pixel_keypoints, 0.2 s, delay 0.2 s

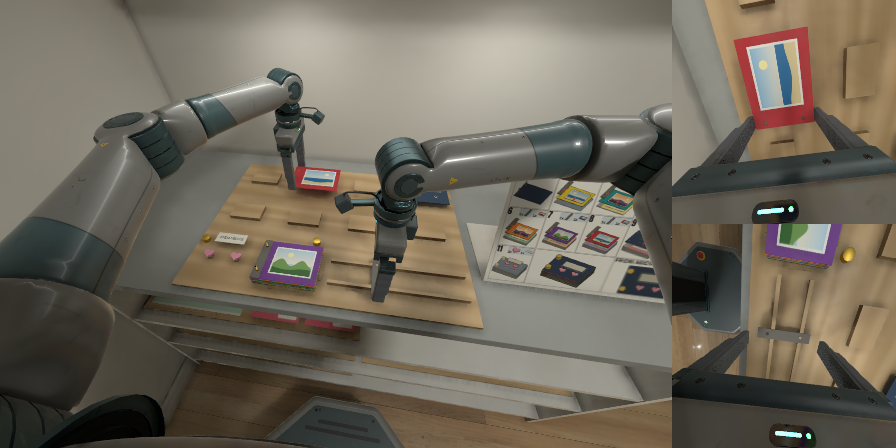R 96 96 546, 0 68 74, 15 -73 67, 128. L -125 -160 795, 0 67 74, -15 73 -67, 109. Base. Head 9 47. Camera 529, 0 -68 -73

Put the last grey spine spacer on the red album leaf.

R551511499 L443399355443476367455435374 B500500500
